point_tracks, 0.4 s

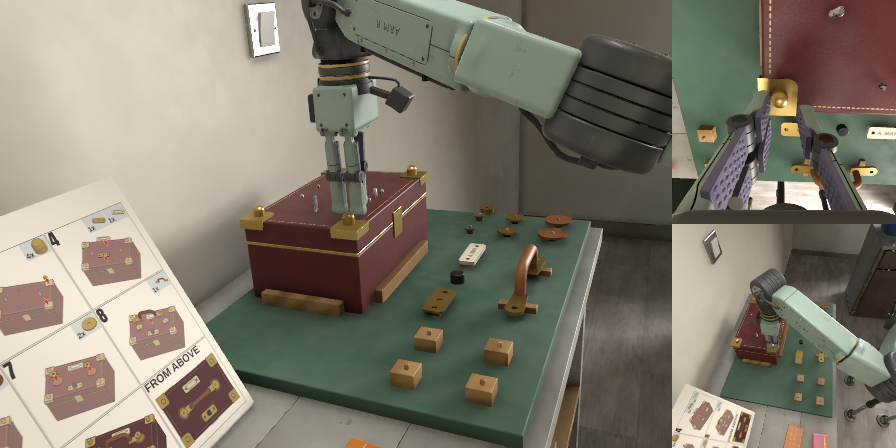R 24 -38 806, 8 94 34, 42 -34 84, 23. Camera 1223, -8 -94 -34
0: (345.7, 103.4, 0.765)
1: (346.3, 199.6, 0.787)
2: (359.2, 189.7, 0.824)

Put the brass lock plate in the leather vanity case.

0: (406.3, 134.7, 0.767)
1: (398.3, 235.9, 0.771)
2: (420.4, 213.4, 0.844)
